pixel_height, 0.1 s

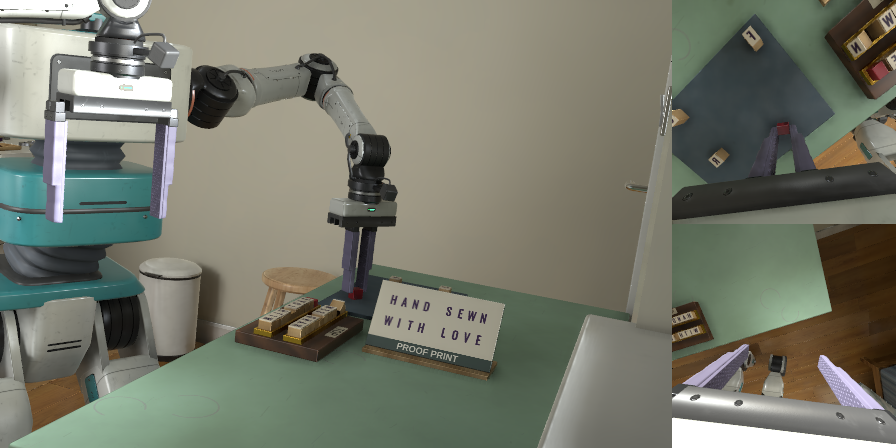R -262 191 1004, 0 100 0, -73 0 -68, 128. L 78 385 1527, 0 100 0, -81 0 -58, 21. Base. Camera 418, 2 17 98, 99 -11 0

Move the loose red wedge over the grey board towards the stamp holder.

R108209227 L354283036500500500479 B500500500
